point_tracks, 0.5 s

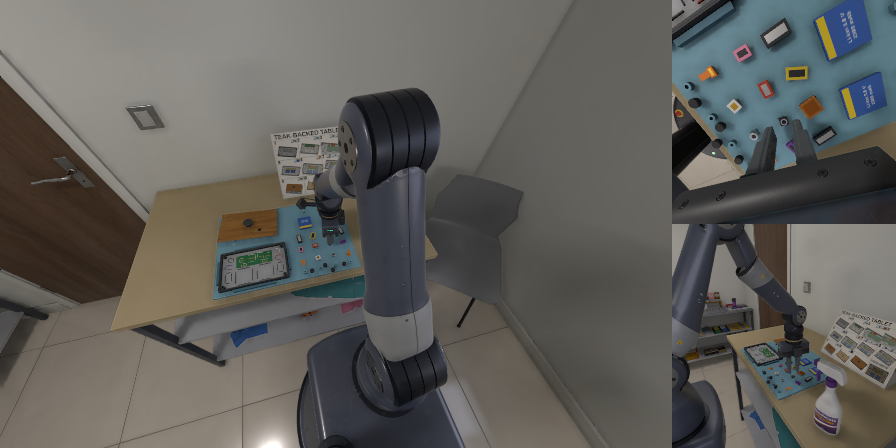R -19 42 773, 0 63 77, -7 -77 63, 23. Base. Camera 676, 0 -63 -77
0: (328.4, 211.4, 0.680)
1: (329.4, 241.1, 0.759)
2: (328.8, 230.7, 0.786)
base: (0.000, 0.000, 0.000)

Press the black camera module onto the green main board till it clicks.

0: (328.5, 215.6, 0.694)
1: (329.4, 244.3, 0.773)
2: (328.9, 234.0, 0.800)
